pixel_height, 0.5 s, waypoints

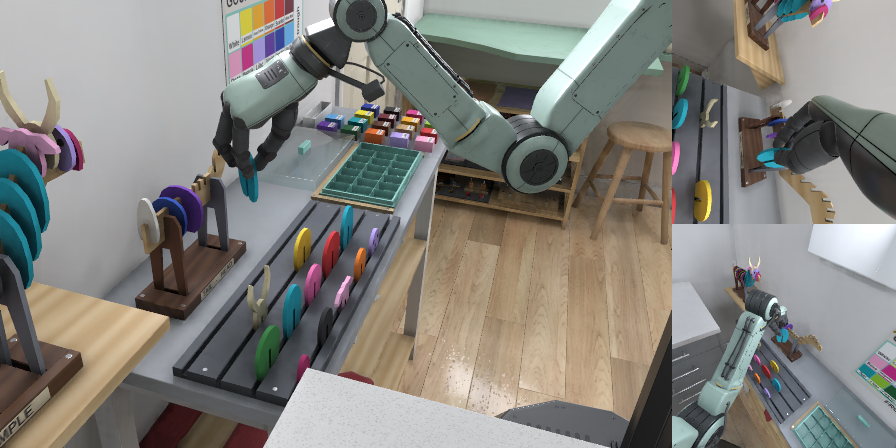R -112 382 839, -21 94 28, -86 -4 -50, 2, tips 19 45 149, 31 65 150, 8 67 149, -13 51 68. Base. Camera 580, 2 50 87, 100 -3 0

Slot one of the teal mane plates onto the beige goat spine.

R224112251500434500499t501511497i499494498m500497498r500499500 B500500500
